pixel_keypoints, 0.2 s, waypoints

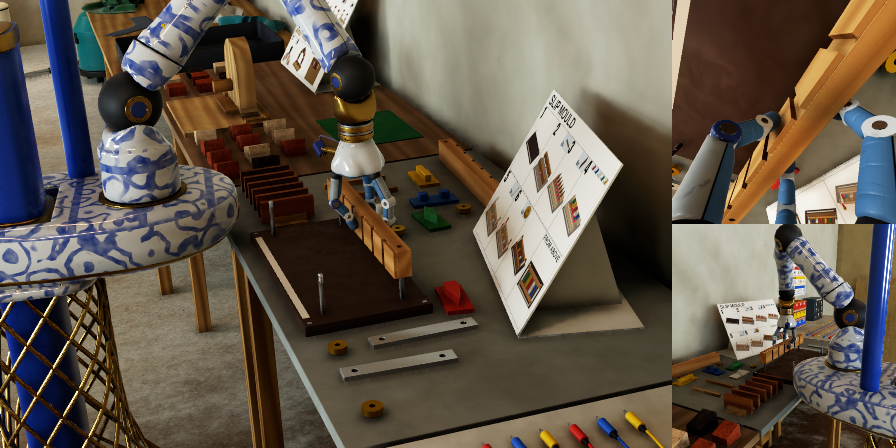R 43 -6 1861, 7 93 37, 96 -16 23, 58, tips 0 -12 147, 39 29 147, -40 29 147. Base. Camera 1638, -7 -93 -37

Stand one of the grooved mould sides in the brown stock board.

R520420506507522507542513505t500513494i499493500m502493500 B500500500
